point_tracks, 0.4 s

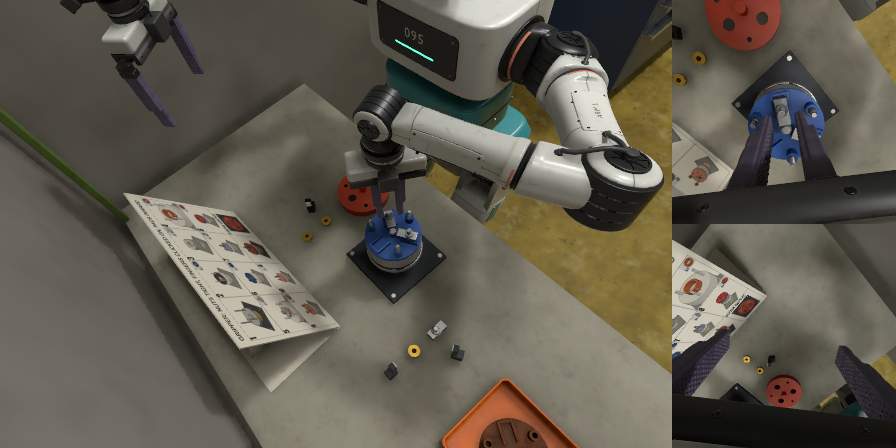R -293 -250 787, 17 49 86, 23 -86 45, 128. L 105 -31 807, 16 49 86, 98 -18 -9, 27. Base. Camera 866, -16 -49 -86
0: (146.2, 36.8, 0.684)
1: (165.3, 121.1, 0.753)
2: (196.2, 65.0, 0.820)
10: (384.8, 170.6, 0.704)
11: (400.5, 205.0, 0.805)
12: (376.6, 209.4, 0.809)
base: (0.000, 0.000, 0.000)

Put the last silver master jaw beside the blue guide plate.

0: (146.3, 36.9, 0.684)
1: (165.3, 121.2, 0.753)
2: (196.3, 65.1, 0.819)
10: (401.6, 202.5, 0.667)
11: (416.0, 237.2, 0.765)
12: (390.5, 235.7, 0.775)
